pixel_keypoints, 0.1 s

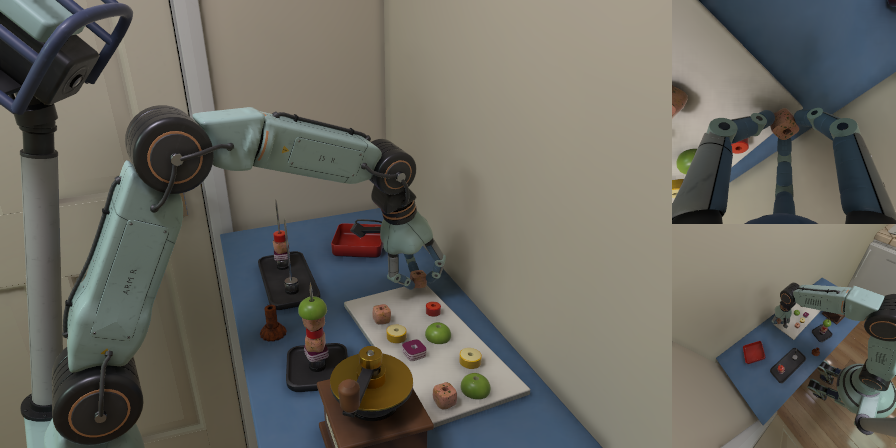R 154 98 1049, 28 76 58, 73 -57 39, 28, tips 0 -21 147, 19 11 147, -20 12 147. Base. Camera 605, -5 -90 -44

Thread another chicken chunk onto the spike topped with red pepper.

R550477497560558500571542494t500505498i496498498m506496498
